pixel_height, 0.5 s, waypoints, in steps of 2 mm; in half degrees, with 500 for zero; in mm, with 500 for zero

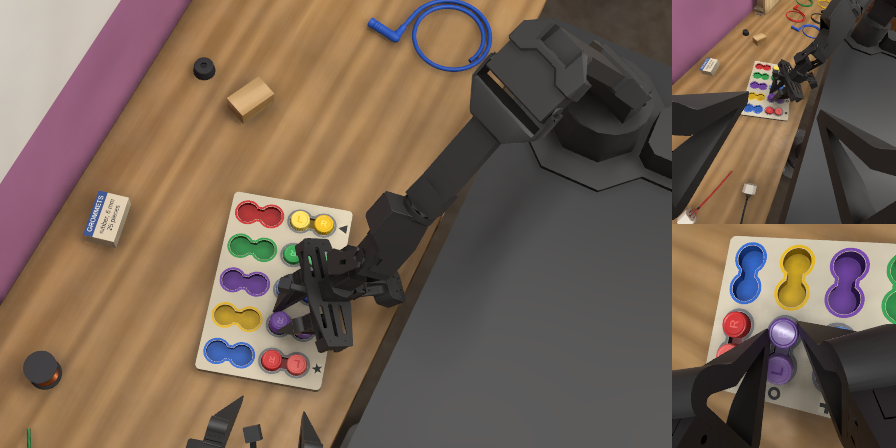R -21 1460 453, -54 83 -11, -22 -1 98, 26. L -30 1189 259, 13 58 80, 97 9 -22, 66. Camera 2234, 3 93 38, 100 -3 0

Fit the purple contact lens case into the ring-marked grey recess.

R283319382500500500490 L270416523
